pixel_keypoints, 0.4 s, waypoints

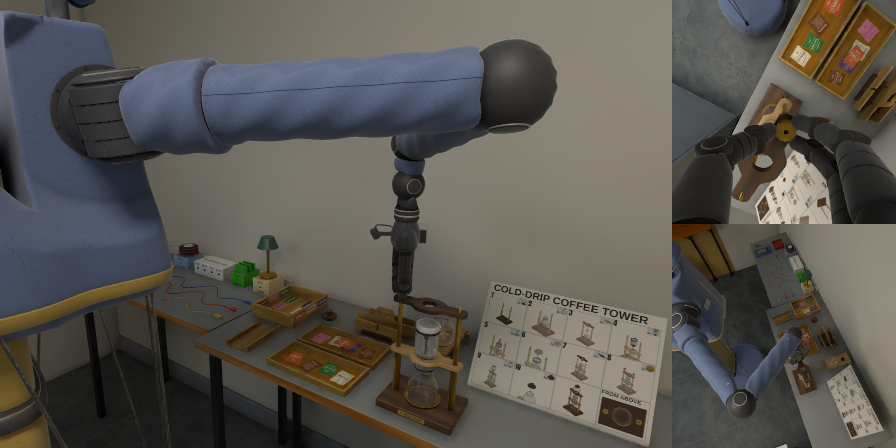R 167 161 1097, -1 97 26, 11 -25 96, 17, tips 0 -21 176, 15 19 177, -15 18 178. Base. Camera 735, 2 -97 -25

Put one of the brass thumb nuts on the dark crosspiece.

R567527501561596511567594491t500502500i500499500m500499500 B500500500
